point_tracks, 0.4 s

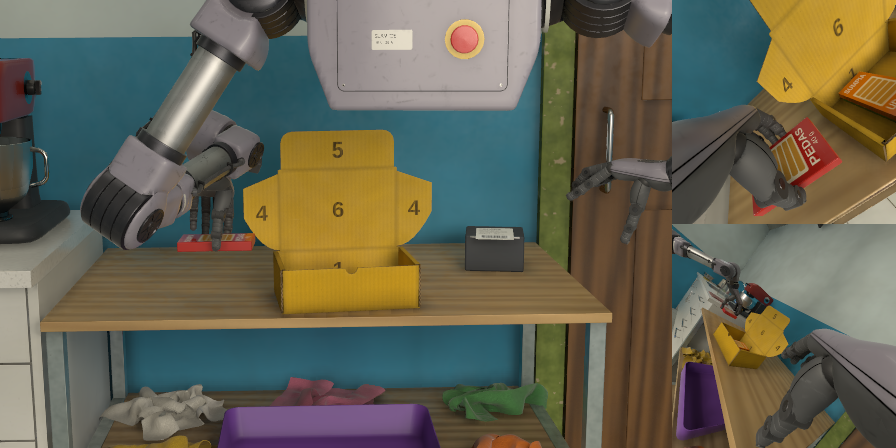R 439 -17 1716, -45 75 50, -65 -65 39, 96, tips 15 -10 123, 26 103 125, 5 104 125, -16 104 122, -39 99 105. L -207 25 1824, -6 98 18, 0 18 -98, 70, tips 15 -5 124, 24 -91 125, 5 -91 125, -15 -91 122, -36 -86 109. Base. Camera 1309, -1 -98 -18
0: (642.3, 156.9, 1.657)
1: (625.9, 235.9, 1.693)
2: (573.6, 190.7, 1.739)
3: (0.015, -0.010, 0.123)
4: (0.026, 0.103, 0.125)
5: (0.005, 0.104, 0.125)
6: (-0.016, 0.104, 0.122)
7: (-0.039, 0.099, 0.105)
10: (221.0, 170.1, 1.803)
11: (215.0, 242.5, 1.780)
12: (220.9, 232.6, 1.869)
13: (0.015, -0.005, 0.124)
14: (0.024, -0.091, 0.125)
15: (0.005, -0.091, 0.125)
16: (-0.015, -0.091, 0.122)
17: (-0.036, -0.086, 0.109)
base: (0.000, 0.000, 0.000)

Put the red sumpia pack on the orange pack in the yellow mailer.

0: (642.4, 156.8, 1.657)
1: (626.1, 235.8, 1.693)
2: (573.7, 190.6, 1.739)
4: (0.026, 0.104, 0.125)
5: (0.005, 0.105, 0.125)
7: (-0.040, 0.102, 0.103)
10: (252.7, 169.3, 1.813)
11: (238.7, 239.6, 1.805)
12: (261.9, 232.2, 1.871)
13: (0.016, -0.015, 0.124)
14: (0.025, -0.086, 0.125)
15: (0.005, -0.088, 0.125)
16: (-0.015, -0.089, 0.122)
